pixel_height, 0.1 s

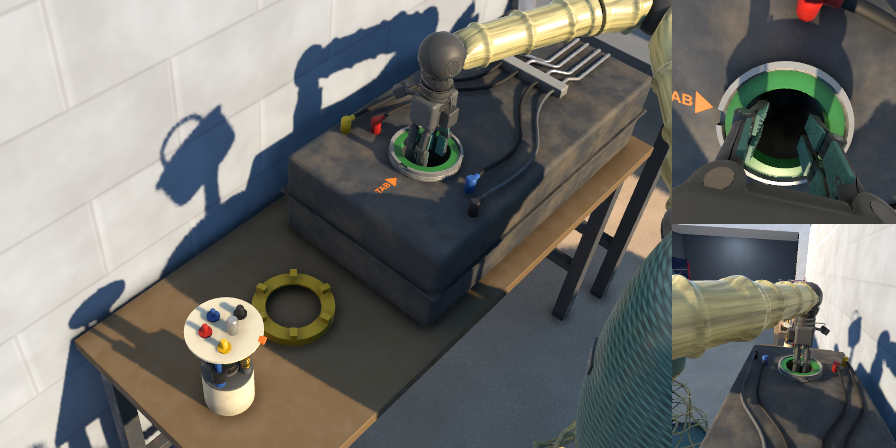R 235 1122 1254, 0 100 0, 68 0 73, 50. Base. Camera 1349, 4 73 68, 100 -5 0

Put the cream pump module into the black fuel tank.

R425149228 B500500500
